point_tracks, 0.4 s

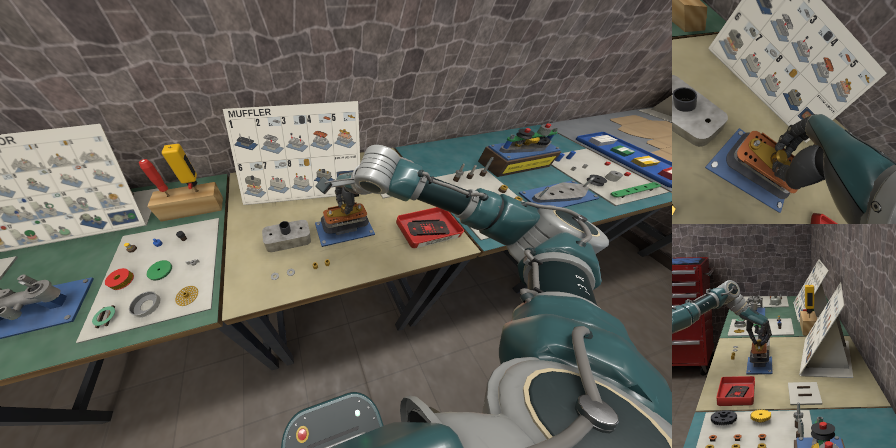R 27 -49 634, -1 64 77, -32 -73 61, 13, tips 16 33 124, 24 62 125, 6 60 125, -10 43 56, -22 41 51. Base. Head -16 49. Camera 547, 0 -66 -75
0: (346.9, 170.9, 0.542)
1: (346.7, 209.8, 0.624)
2: (342.6, 201.8, 0.644)
3: (0.016, 0.033, 0.124)
4: (0.024, 0.062, 0.125)
5: (0.006, 0.060, 0.125)
6: (-0.010, 0.043, 0.056)
7: (-0.022, 0.041, 0.051)
base: (0.000, 0.000, 0.000)
head: (-0.280, 0.849)

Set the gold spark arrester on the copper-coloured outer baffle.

0: (346.9, 172.5, 0.545)
1: (345.8, 209.4, 0.631)
2: (343.4, 204.5, 0.643)
3: (0.015, 0.039, 0.122)
4: (0.023, 0.059, 0.124)
5: (0.006, 0.057, 0.124)
7: (-0.021, 0.041, 0.051)
head: (-0.279, 0.848)
